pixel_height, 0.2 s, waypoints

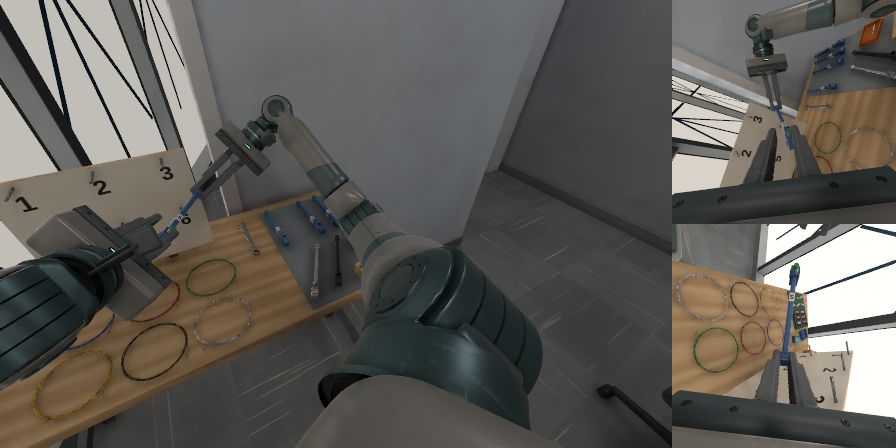R -316 372 576, -69 51 -51, -62 -79 5, 13. L -279 303 358, -13 41 90, 62 75 -24, 24. Camera 625, 0 63 78, 100 0 0

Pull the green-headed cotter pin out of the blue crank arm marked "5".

R196191255494499500490 L161229322500500500500
